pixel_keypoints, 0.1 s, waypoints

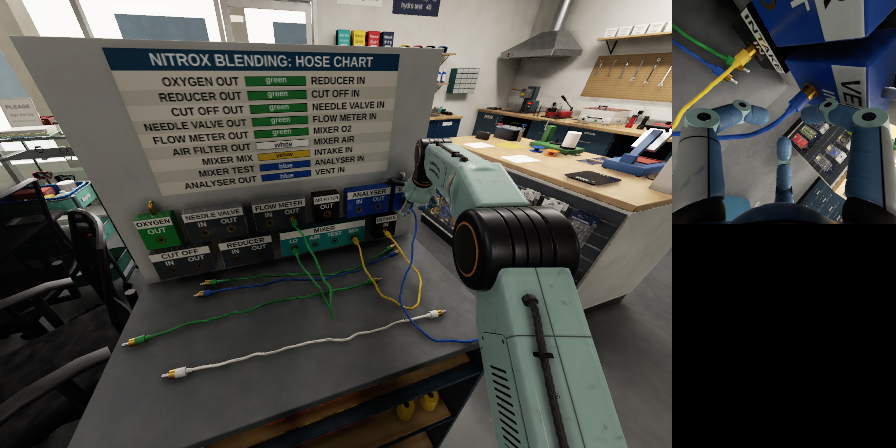R 252 -56 810, 8 45 89, 70 -66 27, 38, tips 0 -26 132, 25 14 133, -23 13 132. Base. Head -17 32. Camera 562, 0 -85 -53

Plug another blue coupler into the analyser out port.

R590425416575469429585454426t500500500i498499499m499501500 B500500500 E504501
